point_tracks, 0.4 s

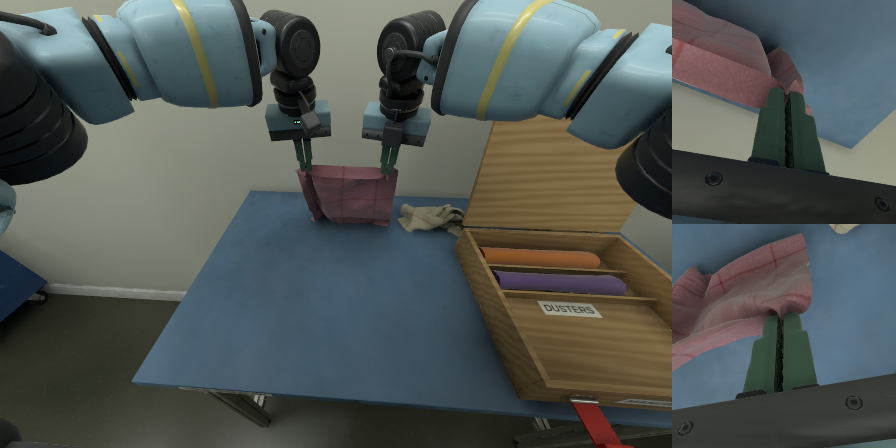R 109 -120 478, 2 61 79, 95 22 -20, 2. L -66 -130 487, 1 62 79, -99 12 -8, 2. Base. Head 5 42. Camera 449, 0 -74 -67
0: (397.2, 109.8, 0.382)
1: (380.9, 165.6, 0.480)
2: (391.4, 167.4, 0.476)
10: (296.5, 106.5, 0.392)
11: (299.5, 163.7, 0.486)
12: (309.8, 162.7, 0.487)
base: (0.000, 0.000, 0.000)
head: (0.086, 0.732)

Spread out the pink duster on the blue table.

0: (395.0, 143.5, 0.380)
1: (379.7, 196.3, 0.471)
2: (390.0, 198.0, 0.467)
10: (294.3, 139.4, 0.388)
11: (297.5, 193.5, 0.475)
12: (307.5, 192.8, 0.477)
head: (0.084, 0.732)
